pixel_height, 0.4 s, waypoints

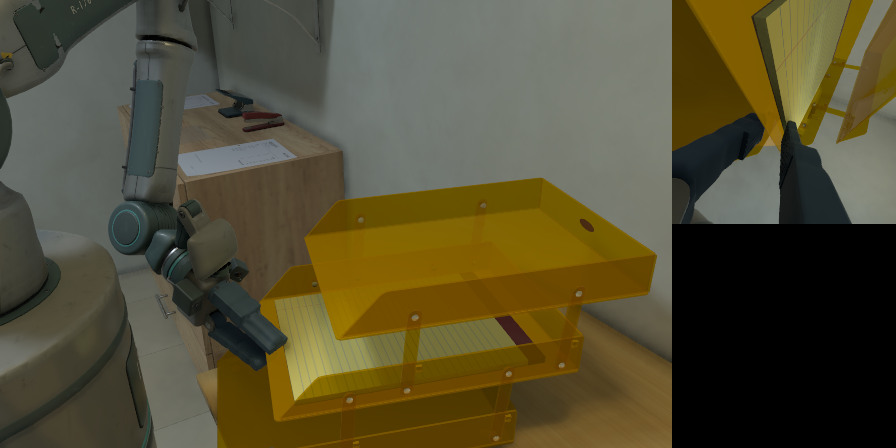R -100 435 595, 72 40 -56, 32 -92 -24, 24. Camera 546, -2 42 91, 100 4 0

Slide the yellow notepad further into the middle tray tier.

R238339117501501500521
